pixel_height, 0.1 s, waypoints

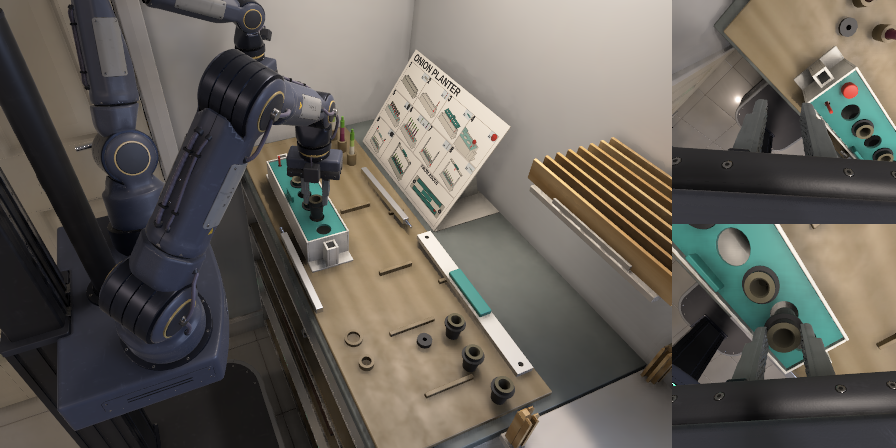R -44 718 843, 0 100 0, 99 0 -15, 31. L -199 640 1114, 0 100 0, 91 0 -40, 32. Base. Camera 854, 0 69 73, 100 0 0

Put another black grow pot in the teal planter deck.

R315208104500500500471 L256103213 B501501500
